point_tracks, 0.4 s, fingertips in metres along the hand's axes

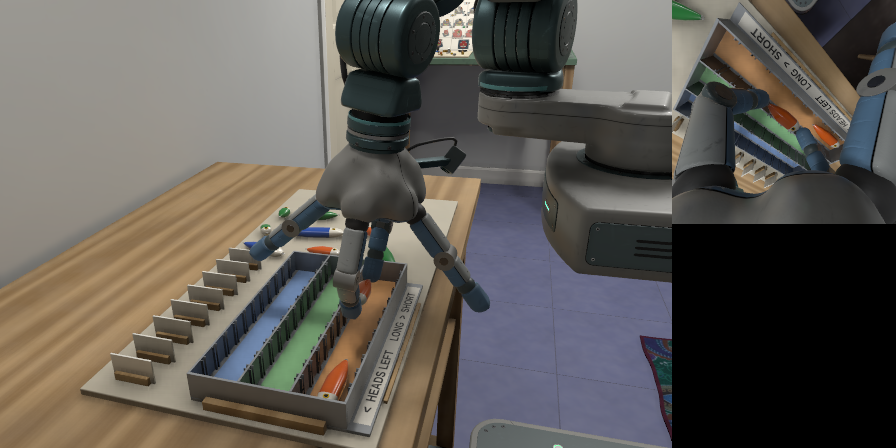R 29 66 604, -6 90 43, -32 39 -86, 55, tips 0 -37 157, 122 0 140, 0 37 158, -122 0 140. Base. Camera 370, -4 -92 -39
0: (371.8, 180.9, 0.552)
1: (370.8, 268.4, 0.636)
2: (351.1, 302.1, 0.571)
3 thumb: (0.000, -0.037, 0.157)
4 index: (0.122, 0.000, 0.140)
5 middle: (0.000, 0.037, 0.158)
6 ring: (-0.122, 0.000, 0.140)
base: (0.000, 0.000, 0.000)

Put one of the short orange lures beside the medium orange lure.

0: (369.0, 188.7, 0.545)
1: (367.9, 277.3, 0.627)
2: (349.9, 310.7, 0.565)
3 thumb: (0.000, -0.036, 0.157)
4 index: (0.123, 0.000, 0.139)
5 middle: (0.000, 0.035, 0.157)
6 ring: (-0.123, 0.000, 0.139)
